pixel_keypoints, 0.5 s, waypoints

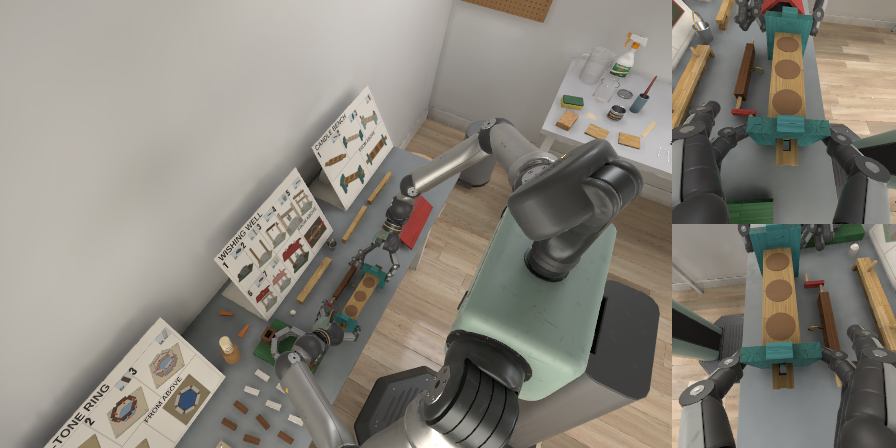R 128 155 1398, -34 91 25, -86 -41 30, 74, tips 0 -50 145, 23 77 145, 0 43 146, -23 84 143. L 22 299 1297, 41 -12 90, 84 43 -33, 75, tips 0 50 144, 23 -78 145, 0 -42 143, -23 -78 145. Base. Camera 1295, 1 -59 -81

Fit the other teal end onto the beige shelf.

R551521502548576503527561500t500534494i500500500m500453484r500505497 L490661501517651503495632500t500468495i500499500m500543487r500499500 B500500500
